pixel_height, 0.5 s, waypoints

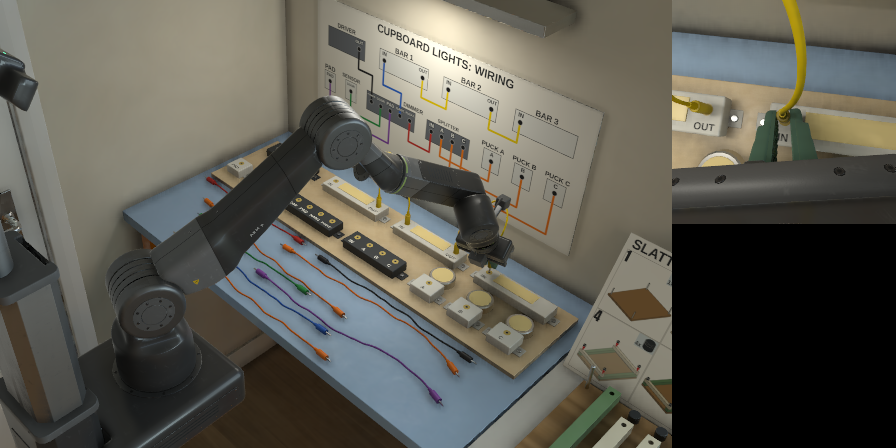R 356 1159 1361, 30 85 44, 83 0 -56, 12. Camera 1233, 1 61 79, 100 -1 0

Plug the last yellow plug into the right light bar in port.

R488265059500500500488
